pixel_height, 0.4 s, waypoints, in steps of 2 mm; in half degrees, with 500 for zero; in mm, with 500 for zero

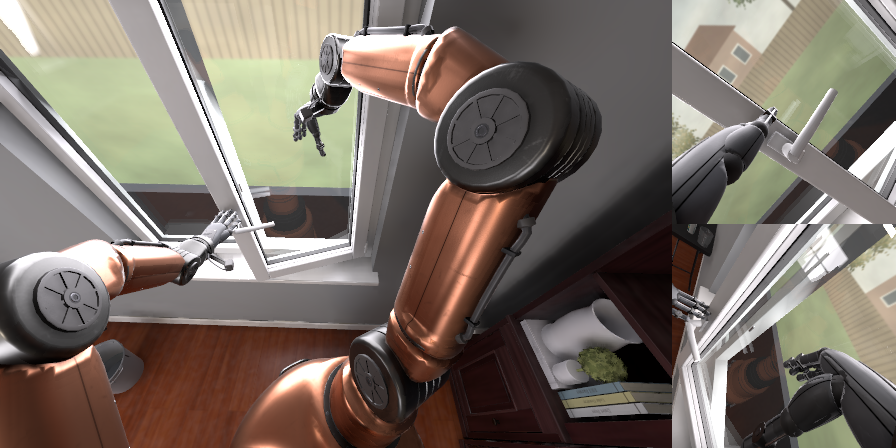R -66 299 527, 0 100 0, -68 0 73, 81, tips 13 -10 103, 18 89 104, 3 90 105, -11 90 102. L -319 557 429, 1 92 38, -3 38 -92, 24, tips 46 -87 62, 22 -119 84, 5 -128 87, -15 -122 82. Camera 1838, 0 75 66, 100 0 0

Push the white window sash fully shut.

R308143769 L233221635516500499501t499499501i500498498m498499499r500500500
